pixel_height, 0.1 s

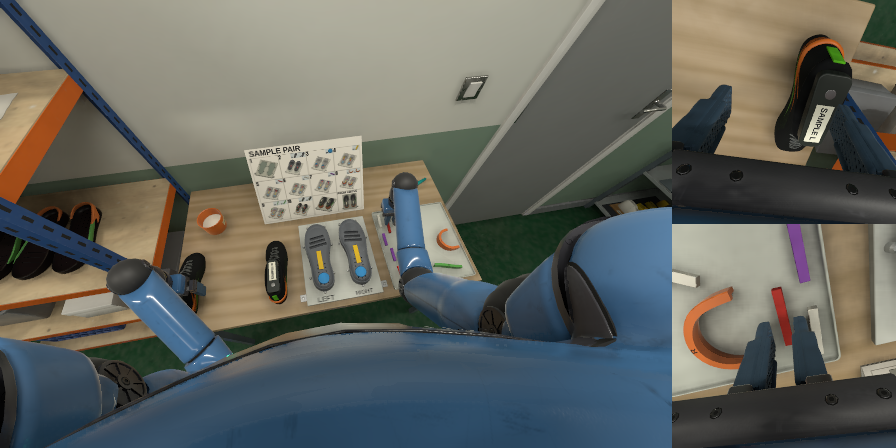R 214 802 476, 0 100 0, -100 0 -7, 20. L -450 710 170, -8 99 8, -98 -6 -18, 94. Base. Head -10 60. Camera 852, 0 87 50, 100 0 0

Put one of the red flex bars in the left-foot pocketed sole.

R389221041500498500500 L183293142 B500500500 E499500
